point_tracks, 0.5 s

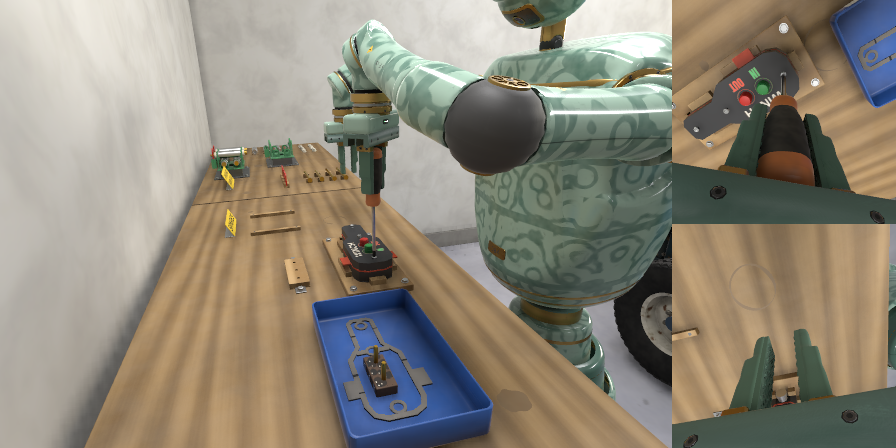R 33 -146 1020, 5 93 35, 98 -12 18, 18. L 64 -69 673, 4 93 35, -55 32 -77, 29. Base. Camera 375, -5 -93 -35
0: (345.4, 120.5, 0.977)
1: (340.3, 168.1, 1.016)
2: (354.5, 166.7, 1.023)
10: (371.2, 111.6, 0.631)
11: (365.1, 186.7, 0.654)
12: (378.5, 180.0, 0.692)
base: (0.000, 0.000, 0.000)

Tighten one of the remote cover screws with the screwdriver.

0: (345.4, 120.5, 0.977)
1: (340.3, 168.1, 1.016)
2: (354.4, 166.7, 1.023)
10: (371.3, 109.4, 0.629)
11: (373.9, 182.7, 0.662)
12: (371.0, 180.0, 0.681)
